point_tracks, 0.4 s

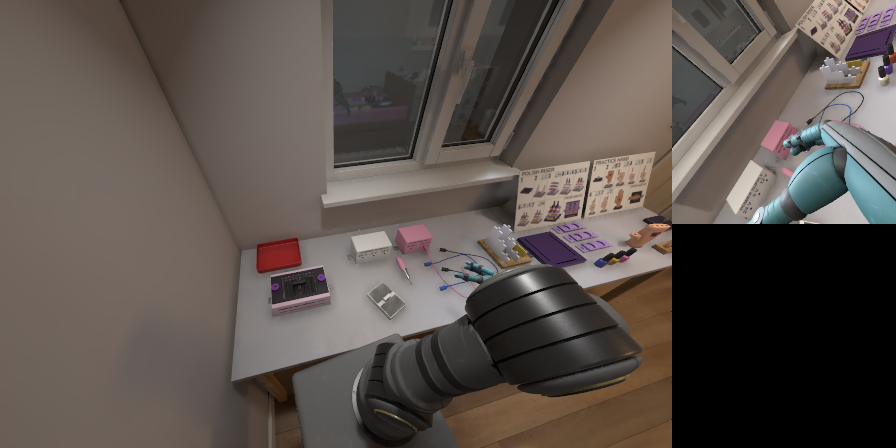R 333 119 580, -72 -28 63, 68 -13 72, 81, tips 13 -10 103, 18 89 104, 3 90 105. Base. Camera 819, 0 -72 -70
0: (521.2, 290.8, 0.505)
1: (457.8, 274.8, 0.544)
2: (468.2, 263.9, 0.617)
3: (0.013, -0.010, 0.103)
4: (0.018, 0.089, 0.104)
5: (0.003, 0.090, 0.105)
base: (0.000, 0.000, 0.000)

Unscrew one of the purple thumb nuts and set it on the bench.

0: (520.8, 290.5, 0.505)
1: (457.5, 274.6, 0.545)
2: (467.9, 263.8, 0.617)
base: (0.017, 0.040, -0.103)
